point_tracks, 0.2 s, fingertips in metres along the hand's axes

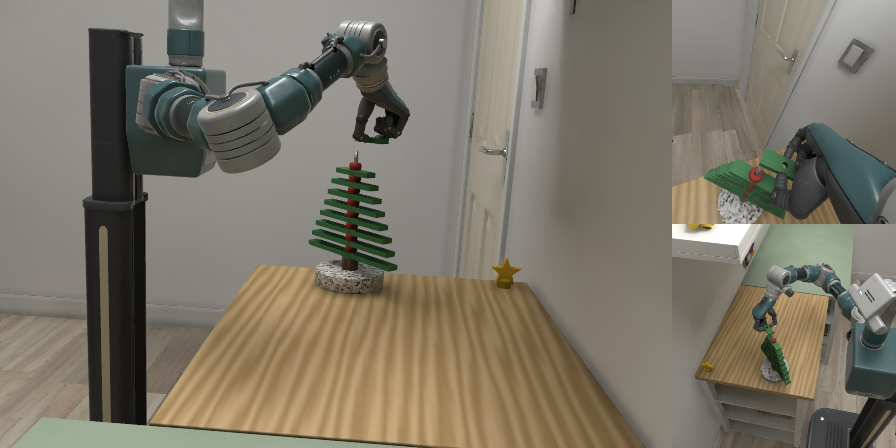R 69 -154 1318, -23 89 39, 76 -9 65, 10, tips 17 29 106, 18 64 108, 7 44 67, -10 42 60, -21 41 54. Base. Camera 409, 5 -98 -21
0: (386.3, 83.3, 1.272)
1: (364.8, 143.6, 1.309)
2: (376.1, 143.4, 1.328)
3 thumb: (0.017, 0.029, 0.106)
4 index: (0.018, 0.064, 0.108)
5 middle: (0.007, 0.044, 0.067)
6 ring: (-0.010, 0.042, 0.060)
7 little: (-0.021, 0.041, 0.054)
base: (0.000, 0.000, 0.000)

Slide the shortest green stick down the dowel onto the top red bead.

0: (376.3, 87.6, 1.284)
1: (355.8, 147.3, 1.322)
2: (366.0, 147.0, 1.339)
3 thumb: (0.017, 0.030, 0.106)
4 index: (0.019, 0.059, 0.106)
7 little: (-0.021, 0.040, 0.053)
